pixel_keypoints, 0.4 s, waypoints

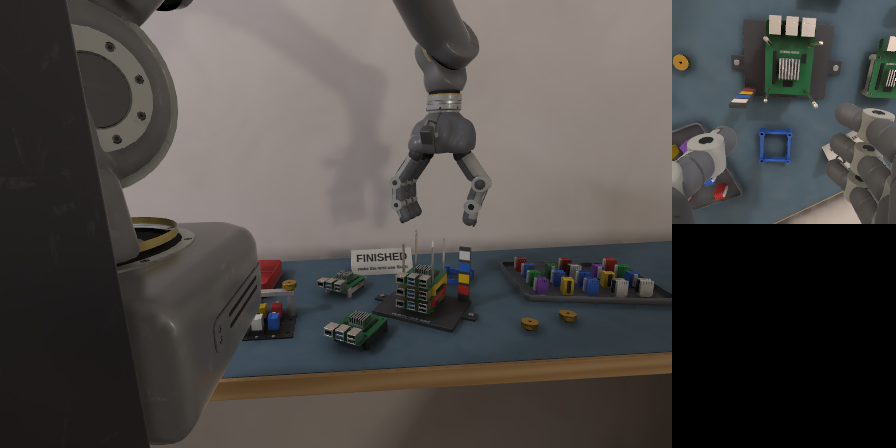R 190 -24 690, 2 97 22, -84 -11 53, 87, tips 0 -56 176, 30 54 178, 0 54 178, -30 54 178. Base. Camera 310, -4 -97 -23

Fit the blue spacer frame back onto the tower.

R618427613644519611590510606t500499500i500500500m500500500r500500500 B500500500
